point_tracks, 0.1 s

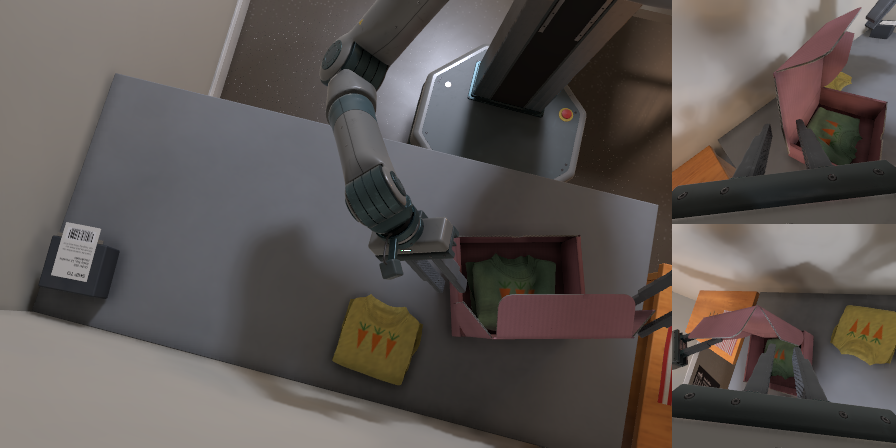R 194 102 966, 54 54 65, -80 8 60, 30. L 539 170 1017, -66 59 47, -59 -79 15, 42. Base. Camera 1245, 0 -18 -98
0: (417.5, 246.3, 0.889)
1: (462.1, 282.3, 0.952)
2: (435.4, 282.9, 0.981)
10: (698.6, 281.6, 0.961)
11: (622.9, 303.4, 1.022)
12: (646.0, 331.6, 1.012)
base: (0.000, 0.000, 0.000)

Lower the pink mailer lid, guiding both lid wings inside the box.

0: (420.4, 248.3, 0.883)
1: (462.9, 282.9, 0.951)
2: (435.1, 287.6, 0.974)
10: (696.7, 280.2, 0.953)
11: (623.6, 305.4, 1.021)
12: (646.0, 329.5, 1.013)
